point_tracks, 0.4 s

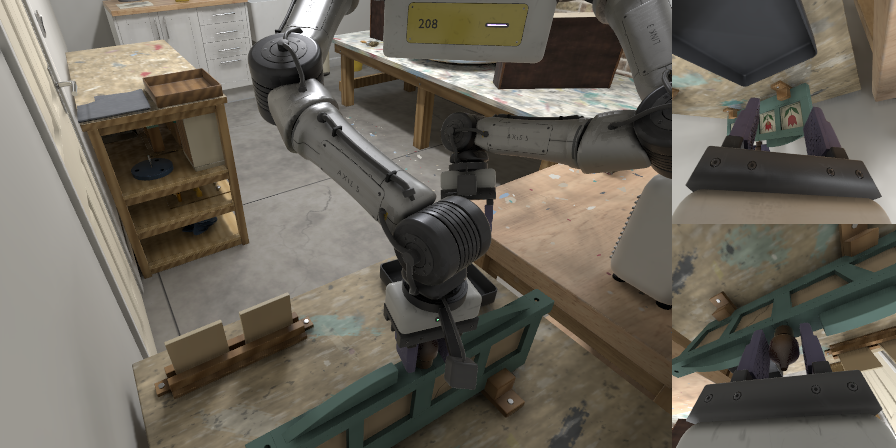R 111 156 530, 3 81 58, -97 17 -20, 39. L 247 6 789, 2 100 1, 93 -2 -36, 56. Base. Camera 1443, -2 -81 -58
0: (434.4, 277.5, 0.460)
1: (445.3, 343.0, 0.535)
2: (401.6, 353.9, 0.524)
10: (466.9, 161.3, 0.788)
11: (489.8, 225.7, 0.776)
12: (447.0, 226.3, 0.803)
base: (0.000, 0.000, 0.000)

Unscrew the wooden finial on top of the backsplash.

0: (434.9, 277.0, 0.460)
1: (450.4, 349.1, 0.528)
2: (397.4, 347.5, 0.532)
10: (466.9, 161.2, 0.788)
11: (489.8, 225.6, 0.776)
12: (447.1, 226.2, 0.803)
